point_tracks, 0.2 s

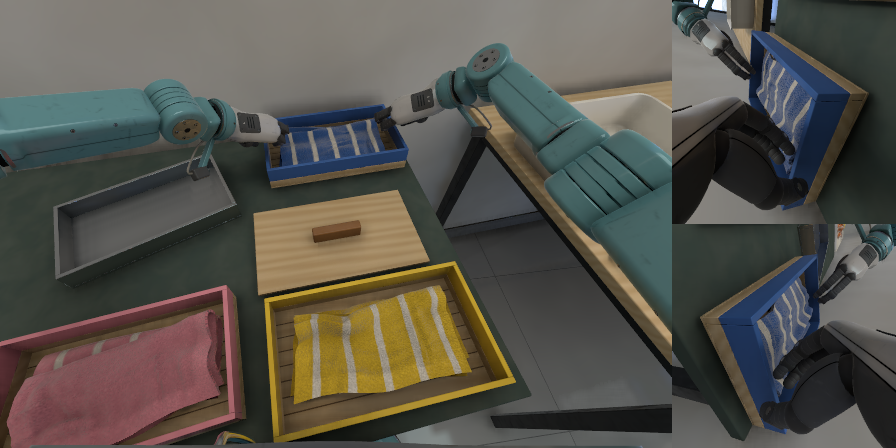R 136 -233 656, -14 -7 99, -98 18 -13, 28, tips 15 25 124, 21 68 125, 4 68 125. L -155 -180 619, -13 -7 99, -98 18 -12, 28, tips 15 -25 124, 21 -68 125, 4 -68 125. Base. Head 0 55. Camera 468, 0 -57 -82
0: (415.6, 105.0, 0.538)
1: (403.4, 121.1, 0.660)
2: (383.8, 123.9, 0.653)
3: (0.015, 0.025, 0.124)
4: (0.021, 0.068, 0.125)
5: (0.004, 0.068, 0.125)
10: (256.5, 126.0, 0.501)
11: (253.0, 142.1, 0.616)
12: (275.2, 138.9, 0.622)
13: (0.015, -0.025, 0.124)
14: (0.021, -0.068, 0.125)
15: (0.004, -0.068, 0.125)
base: (0.000, 0.000, 0.000)
head: (0.001, 0.958)

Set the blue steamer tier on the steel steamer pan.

0: (414.9, 107.1, 0.543)
1: (403.0, 122.7, 0.664)
2: (383.4, 125.5, 0.658)
5: (0.004, 0.069, 0.125)
10: (257.6, 128.3, 0.505)
11: (253.5, 144.3, 0.621)
12: (275.6, 141.3, 0.627)
